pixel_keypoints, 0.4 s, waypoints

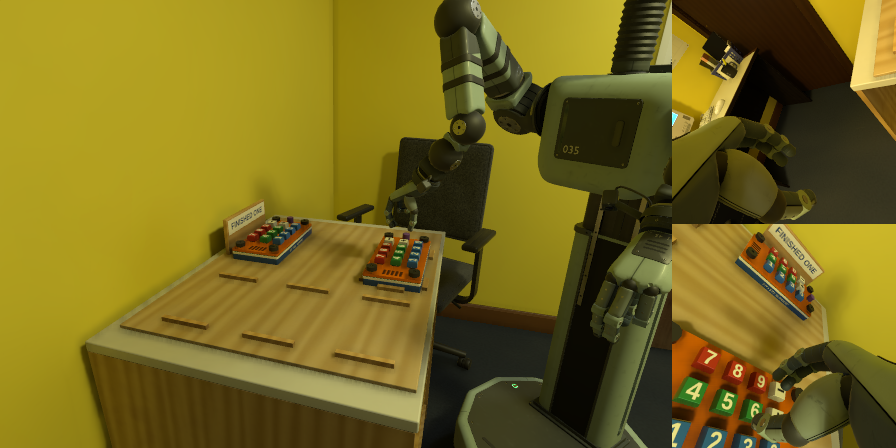R 158 2 932, 3 94 33, -75 -20 63, 35, tips 13 15 104, 20 63 105, 5 63 105, -9 34 55. L 334 120 460, -2 94 34, 81 -18 55, 35, tips 12 -15 104, 20 -63 105, 6 -63 105, -9 -34 56. Base. Camera 433, 0 -94 -33

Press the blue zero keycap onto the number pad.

R553417464566492485540493447t500500500i500500500m500500500r500500500 L806510499787638502766663496t500500500i500500500m500500500r500500500 B500500500
